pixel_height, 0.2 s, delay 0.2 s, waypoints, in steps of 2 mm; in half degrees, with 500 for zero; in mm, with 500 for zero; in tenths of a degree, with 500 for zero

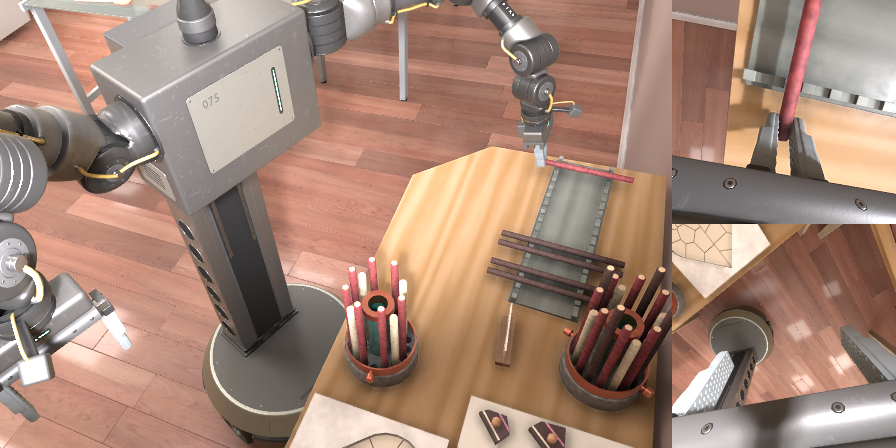R -357 565 322, 0 100 0, -70 0 -71, 110. L 423 978 1092, 22 97 -11, -44 0 -90, 13. Base. Camera 1813, -7 73 68, 100 10 0

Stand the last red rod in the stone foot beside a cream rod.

R075372624 L539151443501496511487 B500500500
